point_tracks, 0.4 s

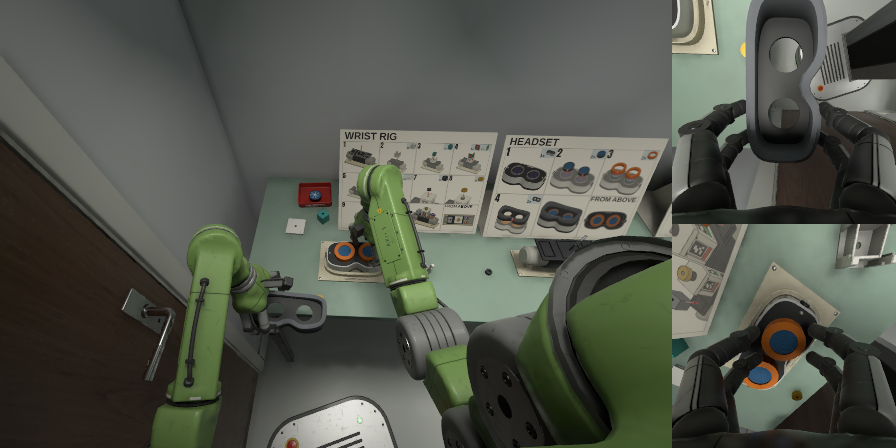R 90 67 830, 0 59 81, 53 69 -50, 53, tips 19 -34 147, 18 35 147, -18 35 147, -18 -35 147. L -148 190 689, 17 58 80, -4 81 -58, 75, tips 19 45 146, 18 -46 146, -18 -42 146, -18 41 146. Base. Head -17 54. Camera 790, 0 -58 -81
0: (372.8, 221.6, 0.732)
1: (360.6, 238.2, 0.848)
2: (376.5, 257.9, 0.812)
3: (0.019, -0.034, 0.147)
4: (0.018, 0.035, 0.147)
5: (-0.018, 0.035, 0.147)
6: (-0.018, -0.035, 0.147)
10: (247.7, 285.4, 0.593)
11: (265.5, 329.1, 0.662)
12: (272.5, 287.9, 0.717)
13: (0.019, 0.045, 0.146)
14: (0.018, -0.046, 0.146)
15: (-0.018, -0.042, 0.146)
16: (-0.018, 0.041, 0.146)
base: (0.000, 0.000, 0.000)
head: (-0.301, 0.948)

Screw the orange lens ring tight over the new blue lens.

0: (372.2, 224.6, 0.742)
1: (360.2, 240.5, 0.858)
2: (375.9, 260.2, 0.821)
6: (-0.018, -0.036, 0.147)
10: (247.6, 285.3, 0.594)
11: (266.1, 325.4, 0.666)
12: (272.0, 290.8, 0.712)
13: (0.018, 0.012, 0.139)
14: (0.020, 0.005, 0.130)
15: (-0.016, 0.007, 0.127)
16: (-0.016, -0.010, 0.128)
